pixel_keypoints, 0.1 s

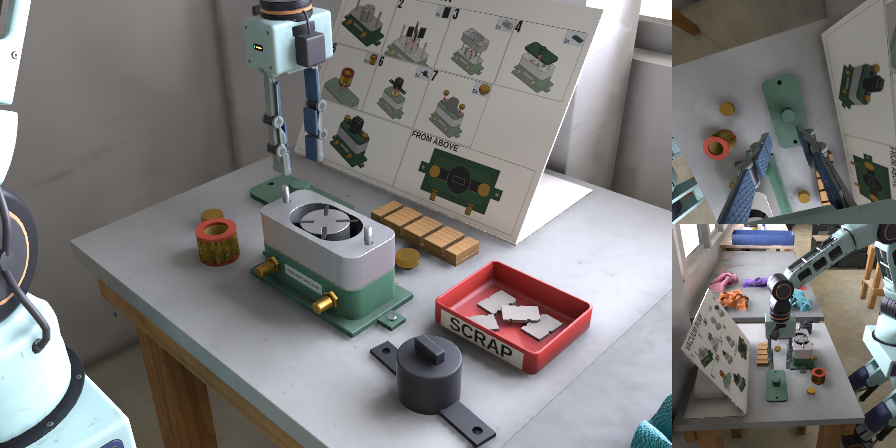R -51 -97 984, 5 87 49, 73 -37 58, 44. Camera 513, -5 -86 -51

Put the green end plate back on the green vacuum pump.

R453280529443417530478394528
